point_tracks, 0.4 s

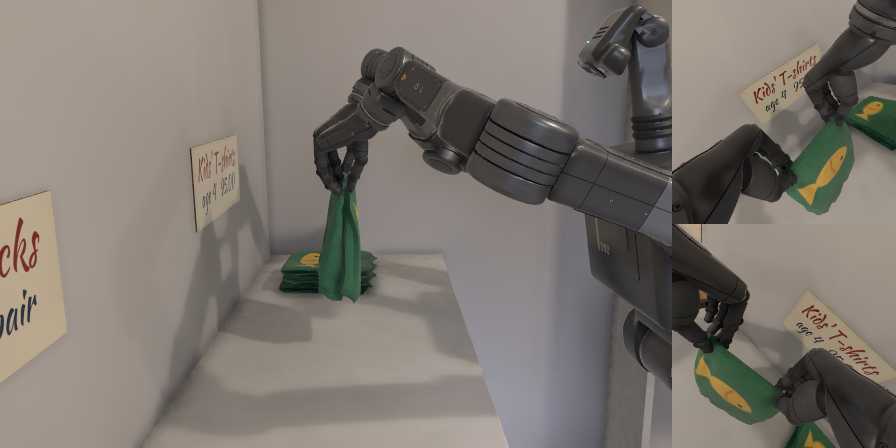R 2 -92 1195, 4 99 14, -98 7 -18, 0, tips 16 36 124, 22 52 126, 2 50 126, -13 47 121, -28 49 109. L 10 -69 1073, 0 89 45, 94 16 -30, 2, tips 17 -33 125, 21 -52 126, 6 -49 126, -12 -47 121, -27 -49 109. Base. Camera 459, -3 -98 -21
0: (333.2, 110.5, 1.178)
1: (341.0, 174.1, 1.197)
2: (330.7, 174.7, 1.193)
3: (0.016, 0.036, 0.124)
4: (0.022, 0.052, 0.126)
5: (0.002, 0.050, 0.126)
6: (-0.013, 0.047, 0.121)
7: (-0.028, 0.049, 0.109)
10: (341.8, 114.6, 1.019)
11: (347.2, 183.7, 1.069)
12: (335.0, 181.9, 1.076)
13: (0.017, -0.033, 0.125)
14: (0.021, -0.052, 0.126)
15: (0.006, -0.049, 0.126)
16: (-0.012, -0.047, 0.121)
17: (-0.027, -0.049, 0.109)
base: (0.000, 0.000, 0.000)

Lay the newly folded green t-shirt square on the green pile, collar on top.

0: (345.2, 109.1, 1.224)
1: (353.3, 170.3, 1.243)
2: (343.5, 171.0, 1.239)
3: (0.020, 0.075, 0.103)
4: (0.018, 0.026, 0.113)
5: (0.005, 0.038, 0.119)
10: (360.0, 112.5, 1.065)
11: (364.0, 178.7, 1.116)
12: (352.9, 177.3, 1.121)
13: (0.021, -0.074, 0.104)
14: (0.018, -0.026, 0.113)
15: (0.005, -0.037, 0.119)
